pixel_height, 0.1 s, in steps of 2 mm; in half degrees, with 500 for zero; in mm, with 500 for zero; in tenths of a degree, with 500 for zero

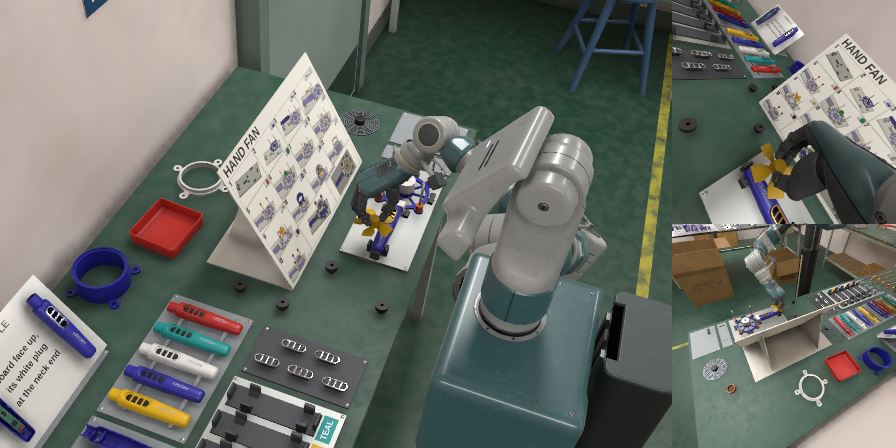R 134 1115 1102, 0 100 -1, -99 0 -14, 14, tips 15 30 124, 24 60 125, 6 59 125, -10 41 57, -22 41 51. Base. Camera 1963, 4 72 69, 100 -5 0

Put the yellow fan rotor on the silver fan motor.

R385194432501511499486t502513496i499494498m499496499r499501499l500500500 B500500500
